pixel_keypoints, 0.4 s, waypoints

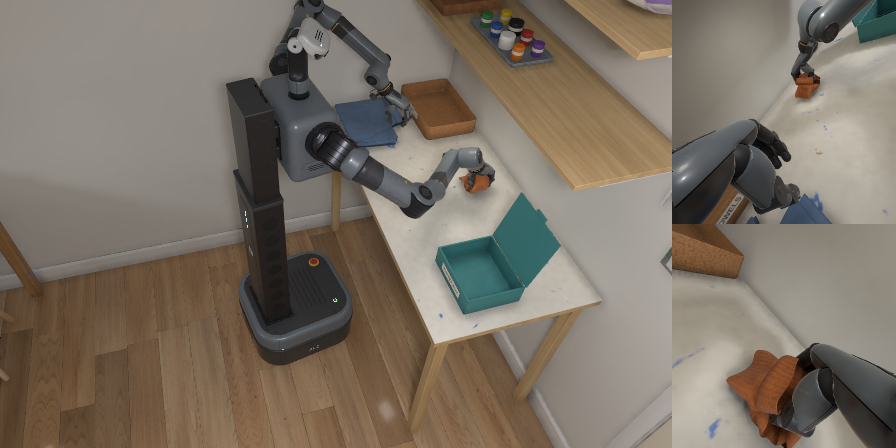R 545 -156 2114, -3 67 74, 83 -40 40, 22, tips 17 27 123, 25 65 124, 6 67 125, -14 62 121. L 244 -409 2182, -3 67 74, -99 -13 9, 32, tips 17 -22 124, 26 -71 125, 6 -71 124, -15 -71 121. Base. Camera 1482, 2 -67 -74

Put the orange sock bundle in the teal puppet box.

R650385477639424479644419477t500500501i500499500m500499500r500498500 L563309500555345500565348500t500500500i500500500r500500500
